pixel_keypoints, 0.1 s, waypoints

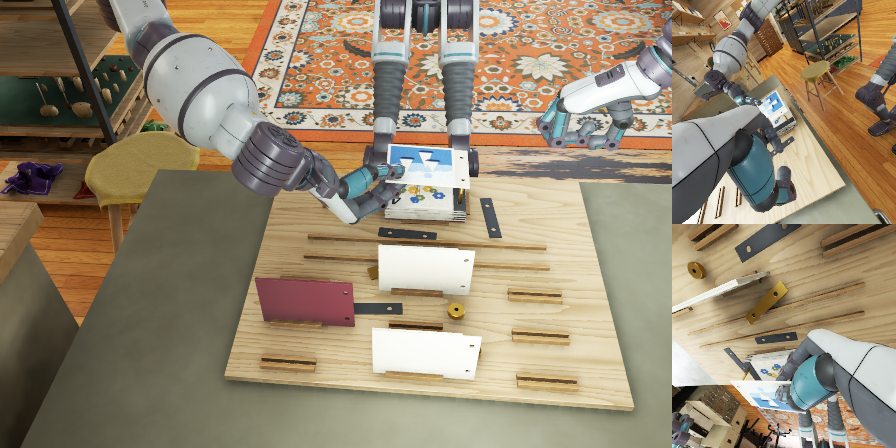R 98 -79 1031, 84 -37 39, -2 71 71, 0, tips 22 48 153, 30 68 155, 6 69 154. L 394 -122 1001, 5 71 70, 99 5 -12, 14, tips 24 -34 133, 26 -82 135, 9 -54 93. Base. Camera 772, -5 -71 -70

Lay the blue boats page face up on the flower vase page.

R497472505558426504555443507t502513496i499490496m500495498 L756293501750388500726387500t500500500m500500500 B501500500
